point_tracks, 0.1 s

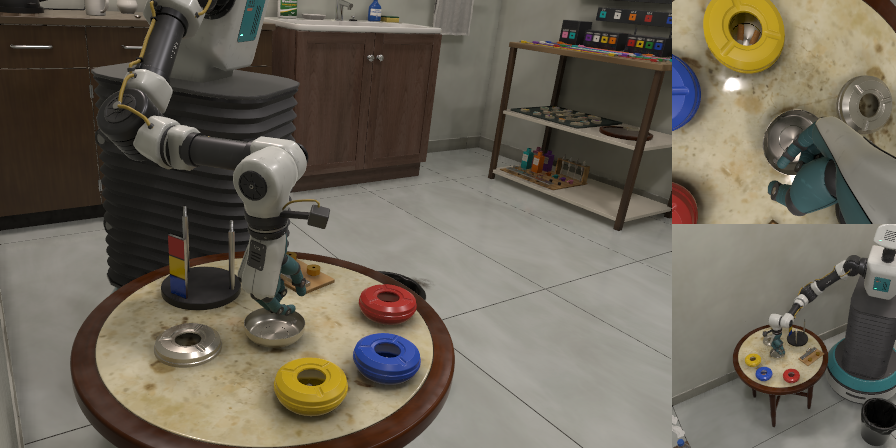R -67 121 943, 38 50 78, -50 82 -28, 7, tips 15 31 125, 16 63 125, 6 44 75, -10 40 66, -21 39 60. Base. Camera 1030, 6 -92 -38
0: (257.3, 264.6, 0.850)
1: (297.8, 290.5, 0.947)
2: (288.9, 305.0, 0.939)
3: (0.015, 0.031, 0.125)
4: (0.016, 0.063, 0.125)
5: (0.006, 0.044, 0.075)
6: (-0.010, 0.040, 0.066)
7: (-0.021, 0.039, 0.060)
base: (0.000, 0.000, 0.000)

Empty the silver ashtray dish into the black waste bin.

0: (253.8, 265.2, 0.855)
1: (298.2, 291.5, 0.948)
2: (288.6, 305.8, 0.942)
3: (0.015, 0.030, 0.125)
5: (0.006, 0.043, 0.074)
7: (-0.021, 0.039, 0.059)
